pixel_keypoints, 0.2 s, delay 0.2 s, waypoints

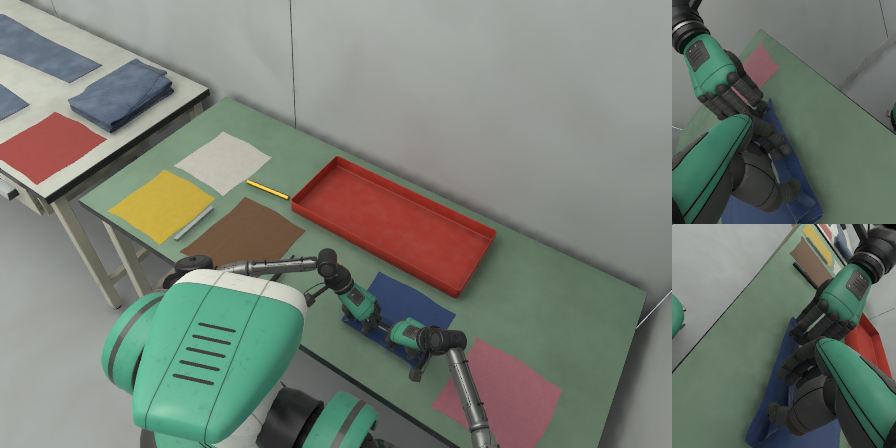R 172 331 1330, 6 57 82, -78 -49 40, 30, tips 15 24 124, 21 70 125, 4 69 125, -13 70 122, -27 72 109. L 61 272 1389, 5 59 81, -78 -48 40, 31, tips 15 -24 124, 21 -70 125, 4 -69 125, -13 -70 121, -28 -72 109. Base. Camera 1274, 3 -65 -76

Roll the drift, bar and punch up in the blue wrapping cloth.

R564668512570699514556685512t500500500i500500500m500500500r501500501l499500501 L519624506516644506528657509t500500500i500500500m500500500r501501500l500500500
